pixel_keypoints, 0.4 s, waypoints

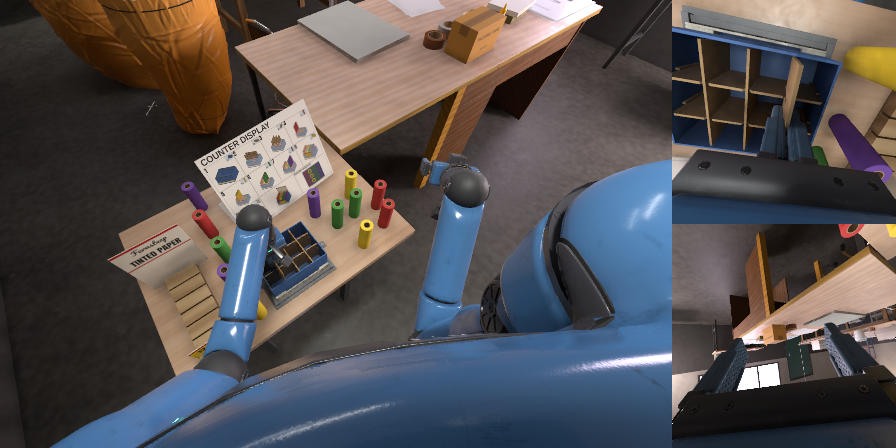R 281 -147 743, 17 -37 92, -98 -18 11, 94. L -186 107 845, 0 51 86, -80 51 -31, 7. Base. Camera 1755, 0 -51 -86

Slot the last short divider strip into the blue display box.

R617429500 L432537554436564549441560546 B500500500
